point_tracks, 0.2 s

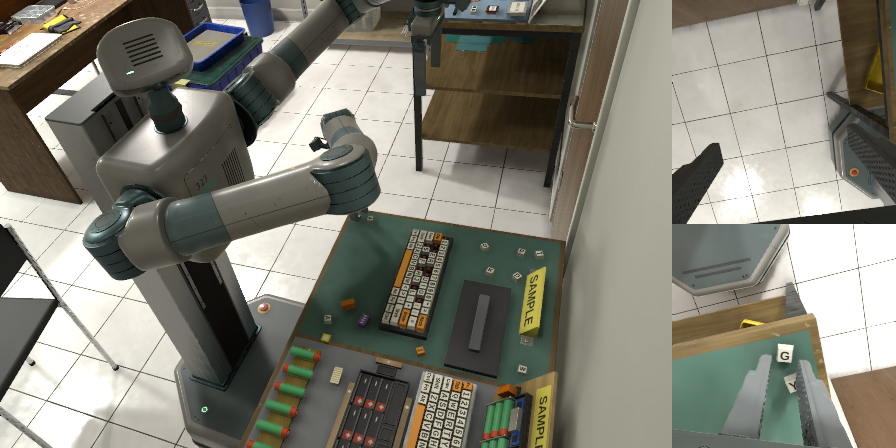R 59 -30 1360, 20 73 65, 66 -59 47, 26. L 234 -374 1333, 13 70 70, -38 69 -62, 128. Base. Camera 972, -13 -70 -70
0: (349.2, 174.4, 1.282)
1: (352.1, 216.6, 1.349)
2: (363.4, 206.2, 1.371)
10: (427.3, 29.6, 1.248)
11: (419.4, 90.7, 1.287)
12: (435.1, 60.4, 1.378)
base: (0.000, 0.000, 0.000)

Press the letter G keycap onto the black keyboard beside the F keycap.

0: (349.2, 175.8, 1.285)
1: (352.7, 217.8, 1.352)
2: (363.4, 207.2, 1.374)
10: (427.4, 29.6, 1.248)
11: (419.4, 90.7, 1.287)
12: (435.1, 60.5, 1.378)
